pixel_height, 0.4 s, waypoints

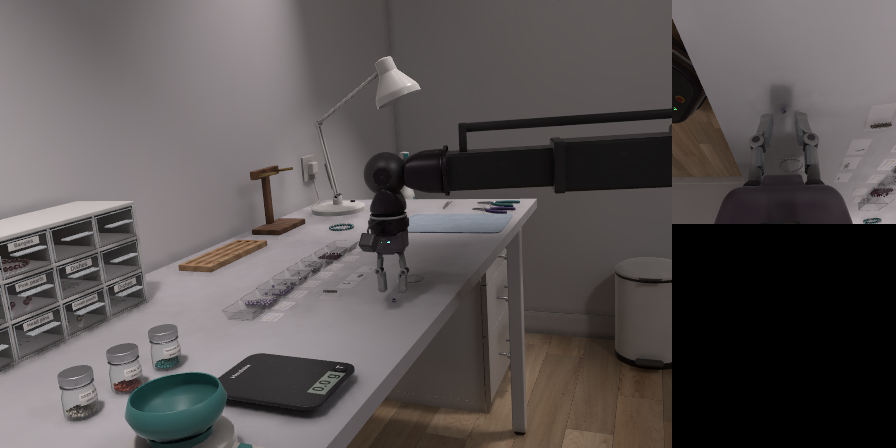R 70 340 1083, 0 100 0, -92 0 39, 24. Camera 372, -2 20 98, 100 9 0

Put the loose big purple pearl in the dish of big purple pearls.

R392294014500500500499
